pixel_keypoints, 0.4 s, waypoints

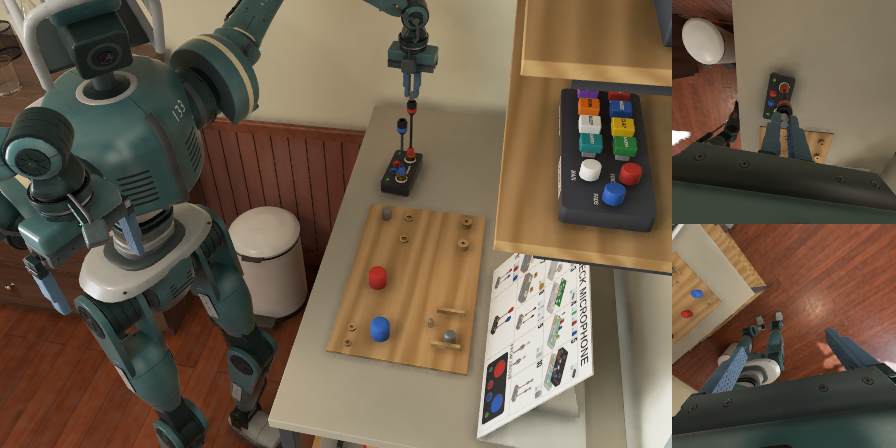R -303 64 850, 6 72 69, -59 58 -55, 110. L 186 -325 1627, 6 71 70, 94 21 -28, 11. Base. Camera 1152, -6 -72 -69

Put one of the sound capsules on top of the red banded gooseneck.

R233470500 L576242505578308506570306504 B500500500
